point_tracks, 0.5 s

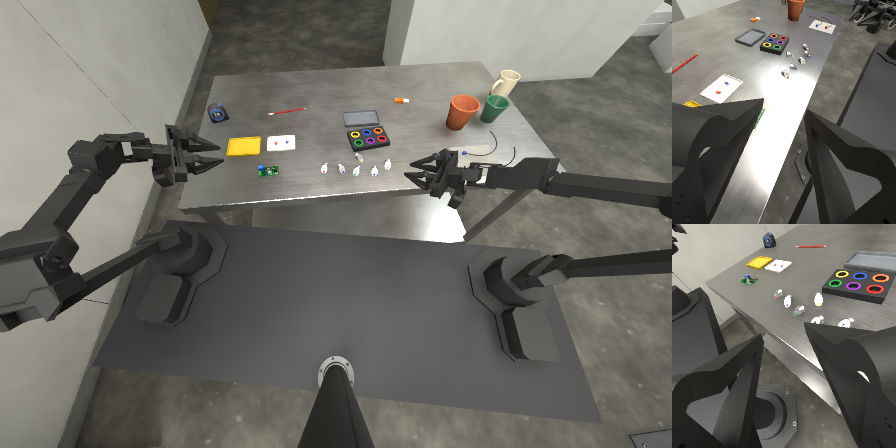R 216 -154 643, -76 -21 61, 53 -74 41, 40. L -317 -184 597, 78 -12 61, 39 87 -32, 40. Camera 638, 0 -48 -88
0: (455.9, 172.6, 0.570)
1: (406.1, 176.4, 0.631)
2: (414.3, 163.0, 0.656)
10: (159.3, 150.7, 0.523)
11: (218.7, 162.8, 0.587)
12: (213.7, 145.5, 0.606)

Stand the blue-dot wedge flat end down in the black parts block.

0: (441.0, 160.6, 0.576)
1: (398.3, 172.8, 0.666)
2: (403.0, 153.2, 0.667)
10: (177.2, 157.3, 0.523)
11: (231.9, 163.8, 0.610)
12: (223.4, 142.5, 0.605)
